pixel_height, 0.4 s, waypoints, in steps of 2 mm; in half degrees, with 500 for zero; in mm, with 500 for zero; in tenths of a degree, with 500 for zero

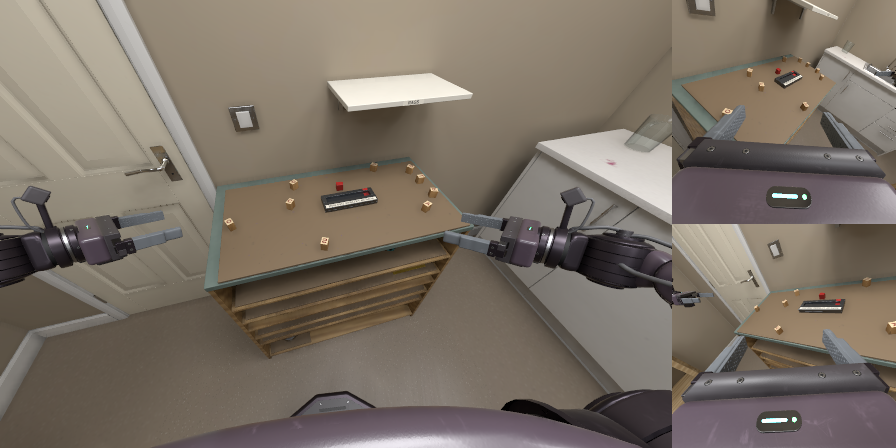R 257 342 309, -74 31 59, 67 28 69, 110. L -357 346 319, 66 34 67, 75 -23 -62, 110. Base. Camera 1480, 0 73 68, 100 0 0

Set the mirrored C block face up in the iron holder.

R460226568500500500500 L166222567500500501500 B530436538
